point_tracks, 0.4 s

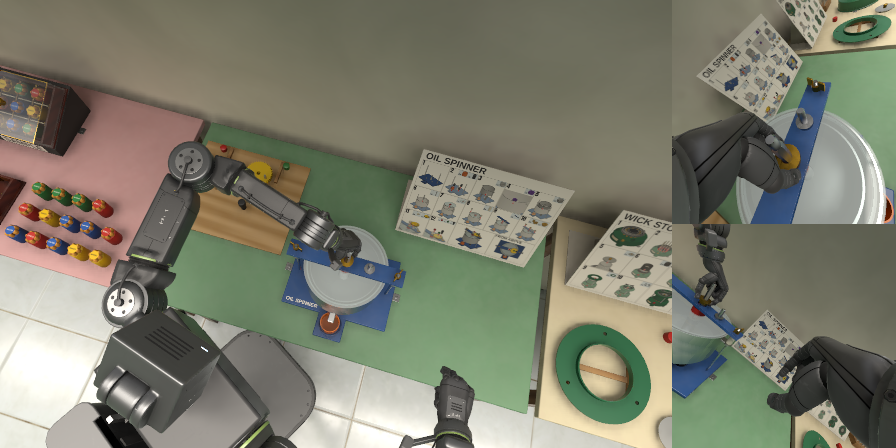R 217 324 856, 6 3 100, 27 -96 2, 15, tips 12 20 104, 13 59 106, 5 37 62, -8 34 55, -18 33 50. L 26 93 1054, -7 64 77, -81 41 -42, 15, tips 13 -20 104, 13 -57 105, 5 -38 53, -9 -36 47, -18 -35 43. Base. Camera 2055, 3 -36 -93
0: (453.1, 403.2, 0.736)
1: (437.8, 388.1, 0.856)
2: (442.4, 371.7, 0.856)
3: (0.012, 0.020, 0.104)
4: (0.013, 0.059, 0.106)
5: (0.005, 0.037, 0.062)
6: (-0.008, 0.034, 0.055)
7: (-0.018, 0.033, 0.050)
10: (350.1, 229.9, 0.962)
11: (339.9, 262.5, 1.047)
12: (350.8, 256.4, 1.061)
13: (0.013, -0.020, 0.104)
14: (0.013, -0.057, 0.105)
15: (0.005, -0.038, 0.053)
16: (-0.009, -0.036, 0.047)
17: (-0.018, -0.035, 0.043)
base: (0.000, 0.000, 0.000)

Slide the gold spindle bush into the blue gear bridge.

0: (453.0, 403.3, 0.736)
1: (437.7, 388.1, 0.856)
2: (442.2, 371.8, 0.856)
4: (0.013, 0.059, 0.105)
7: (-0.018, 0.033, 0.049)
10: (349.7, 230.4, 0.964)
11: (341.9, 261.6, 1.051)
12: (348.3, 258.1, 1.060)
13: (0.014, -0.035, 0.100)
14: (0.014, -0.046, 0.102)
16: (-0.009, -0.035, 0.047)
